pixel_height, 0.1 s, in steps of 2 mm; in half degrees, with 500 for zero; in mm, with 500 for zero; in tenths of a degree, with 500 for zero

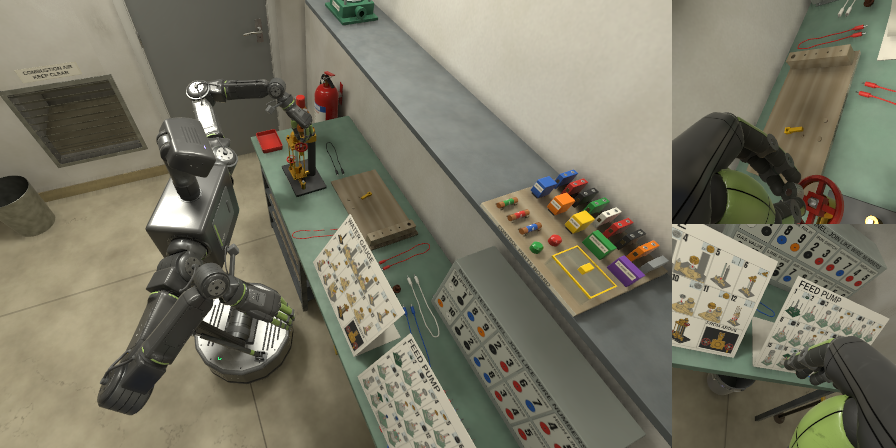R -143 908 378, 0 100 0, 100 0 -6, 96, tips 15 -12 123, 21 106 124, 4 106 125, -13 107 122, -28 104 102. L -103 971 1179, -1 100 0, -94 0 35, 9, tips 16 -35 124, 23 -60 125, 5 -58 125, -10 -43 56, -22 -42 51. Base. Camera 2114, 3 80 60, 100 -4 0

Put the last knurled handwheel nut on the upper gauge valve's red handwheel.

R268312603t500500500 L301137571500500500491t499483494i499507498m500511494r499500500l500500500 B500500500
